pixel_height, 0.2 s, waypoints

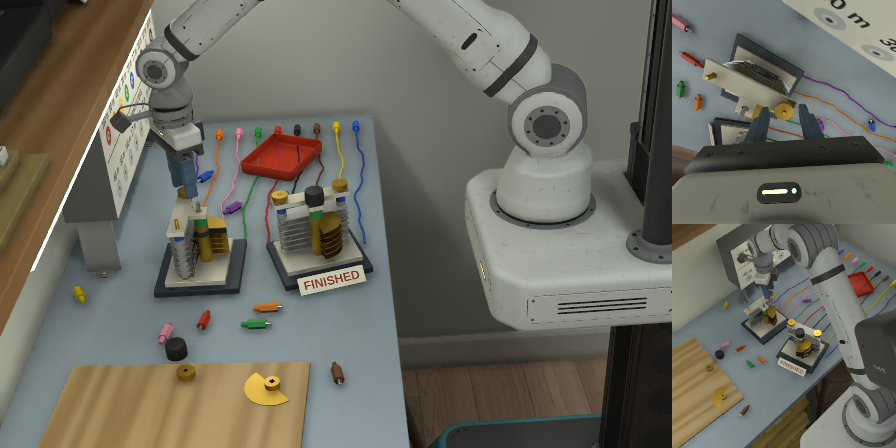R -310 780 1438, 1 100 1, -54 0 84, 42. Base. Camera 924, -3 52 85, 100 6 0

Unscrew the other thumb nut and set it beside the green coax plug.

R184188136 B500500500
